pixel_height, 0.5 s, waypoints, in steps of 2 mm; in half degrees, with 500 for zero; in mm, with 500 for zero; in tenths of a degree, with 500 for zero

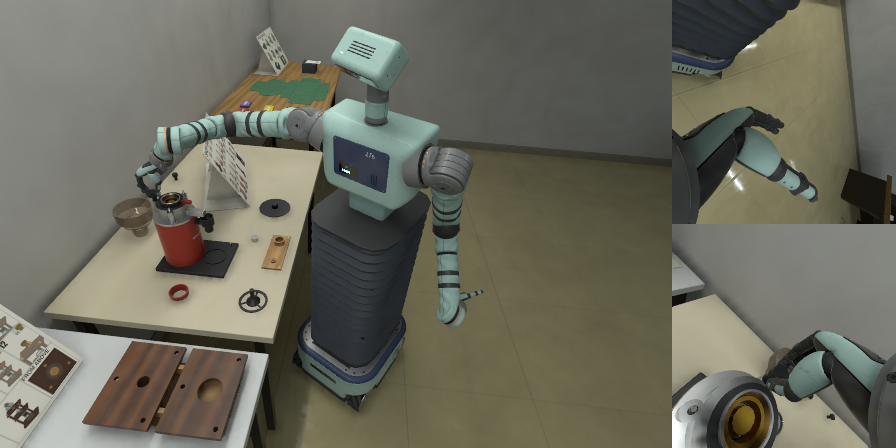R -540 640 935, 1 100 0, -99 1 10, 17, tips 14 25 104, 14 56 105, 2 54 104. L 549 981 867, 89 -7 46, 22 -82 -54, 81, tips 13 10 103, 18 -89 104, 3 -90 105. Base. Camera 1633, 3 62 79, 100 -5 0

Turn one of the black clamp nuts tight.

R151191497501571501485t501534482i503475490m502488495 L471293326 B500500500
